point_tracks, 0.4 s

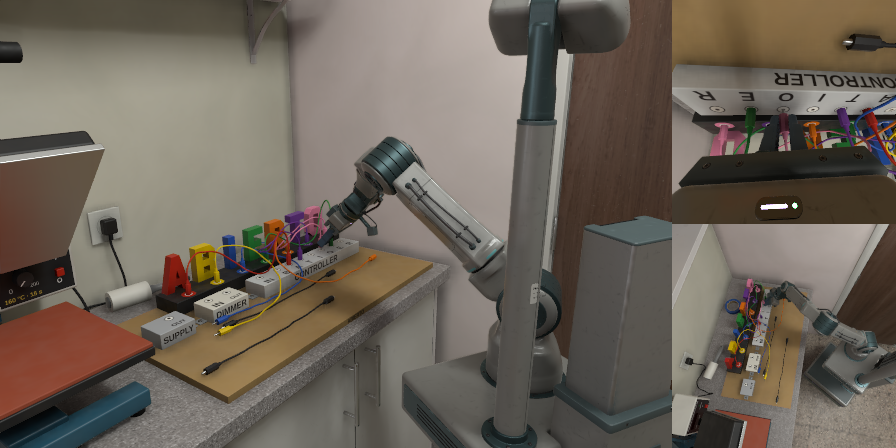R -36 51 1537, -57 65 50, -45 27 -85, 13. Base. Camera 568, -2 -96 -29
0: (346.4, 213.3, 1.477)
1: (325.5, 238.6, 1.551)
2: (320.3, 241.9, 1.523)
base: (0.000, 0.000, 0.000)

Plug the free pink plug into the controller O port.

0: (345.8, 218.5, 1.483)
1: (324.5, 244.7, 1.550)
2: (321.4, 246.8, 1.533)
